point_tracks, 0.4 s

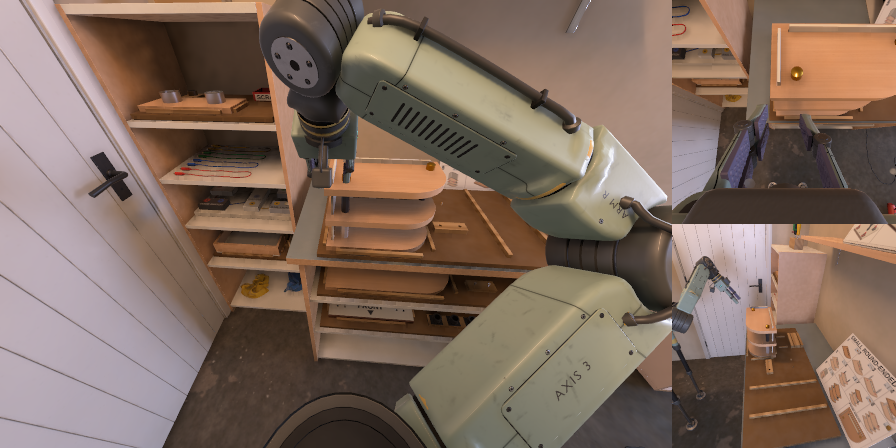R -7 -94 425, 5 26 96, 100 5 -6, 40. Base. Head 5 40. Camera 491, 0 -77 -64
0: (325.8, 132.0, 0.310)
1: (315.7, 172.9, 0.427)
2: (347.2, 174.0, 0.423)
base: (0.000, 0.000, 0.000)
head: (0.088, 0.696)

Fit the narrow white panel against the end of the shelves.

done
